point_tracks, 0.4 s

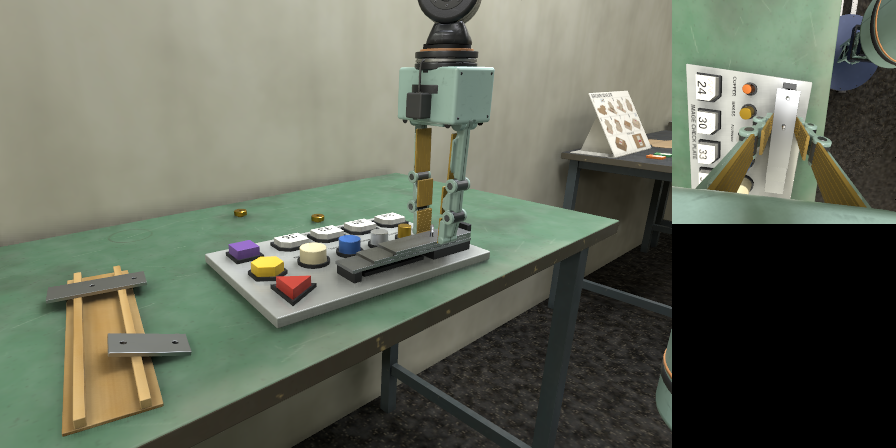R 160 -1 760, 0 95 30, 56 25 -79, 44. Base. Camera 1153, 0 -95 -31
0: (438.9, 148.1, 0.724)
1: (420.0, 217.3, 0.785)
2: (448.6, 227.2, 0.735)
base: (0.000, 0.000, 0.000)

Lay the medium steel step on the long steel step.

0: (438.8, 148.1, 0.724)
1: (415.3, 215.8, 0.794)
2: (453.9, 229.1, 0.726)
